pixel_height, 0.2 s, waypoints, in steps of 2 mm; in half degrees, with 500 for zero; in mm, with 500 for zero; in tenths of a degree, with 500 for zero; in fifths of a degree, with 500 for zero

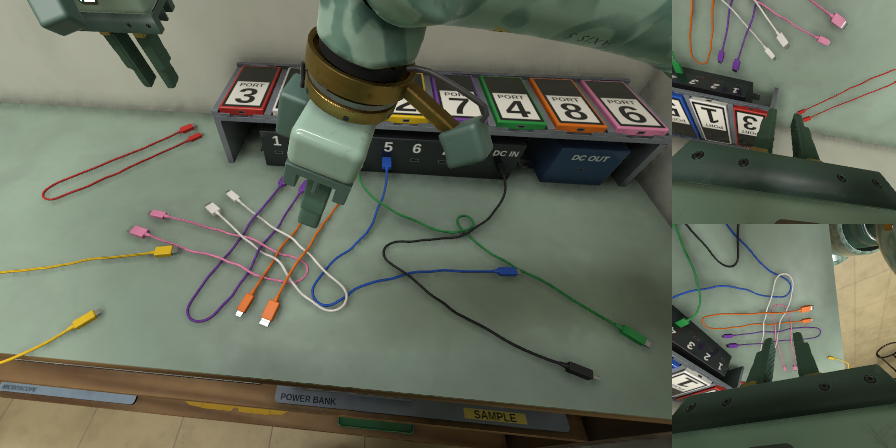R -20 230 211, -25 97 6, -26 0 -97, 26. L -232 198 404, 3 97 26, -99 0 10, 21. Base. Head 6 52. Camera 1230, 0 78 62, 100 0 0

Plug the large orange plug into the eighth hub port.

R299221486501433500500 L153073516500499501500 B500500500 E501500
